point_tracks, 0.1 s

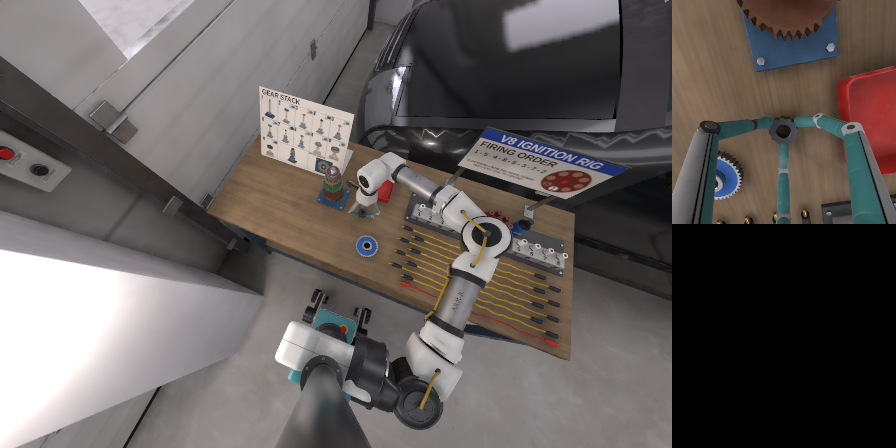R 118 -50 990, 1 36 93, 89 -43 16, 35, tips 0 -25 198, 20 12 198, -21 12 198. Camera 925, 0 -36 -93
0: (364.8, 199.1, 0.878)
1: (356.2, 214.2, 0.986)
2: (367.0, 208.9, 0.995)
3: (0.000, -0.025, 0.198)
4: (0.020, 0.012, 0.198)
5: (-0.021, 0.012, 0.198)

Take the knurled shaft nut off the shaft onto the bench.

0: (364.8, 199.5, 0.880)
1: (357.6, 213.8, 0.989)
2: (365.6, 209.9, 0.995)
3: (0.000, -0.005, 0.193)
4: (-0.005, -0.003, 0.188)
5: (0.005, -0.005, 0.186)
